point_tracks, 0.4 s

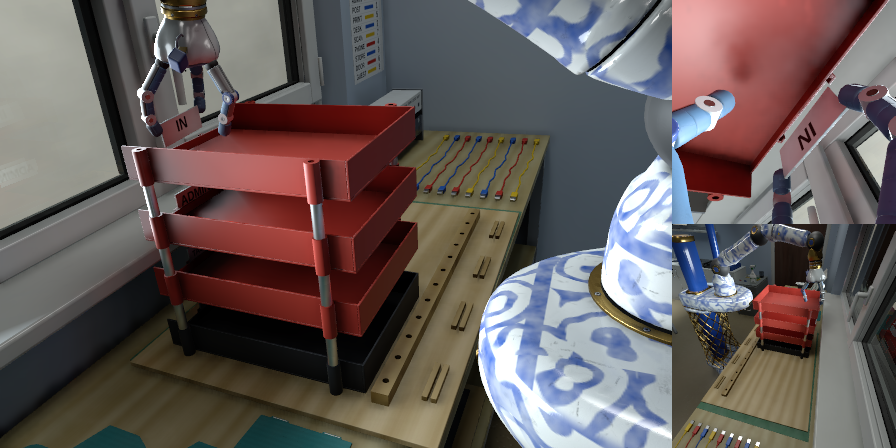R -213 -158 799, -7 83 55, -91 -27 30, 96, tips 0 -52 147, 51 27 147, -51 27 147. Base. Camera 519, -8 -90 -42
0: (185.8, 36.2, 0.733)
1: (225.7, 126.5, 0.782)
2: (161.6, 110.0, 0.817)
3: (0.000, -0.052, 0.147)
4: (0.051, 0.027, 0.147)
5: (-0.051, 0.027, 0.147)
base: (0.000, 0.000, 0.000)

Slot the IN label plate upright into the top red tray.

0: (187.0, 36.0, 0.734)
1: (222.6, 125.2, 0.784)
2: (166.7, 111.1, 0.816)
3: (0.000, -0.053, 0.146)
4: (0.044, 0.025, 0.147)
5: (-0.044, 0.025, 0.147)
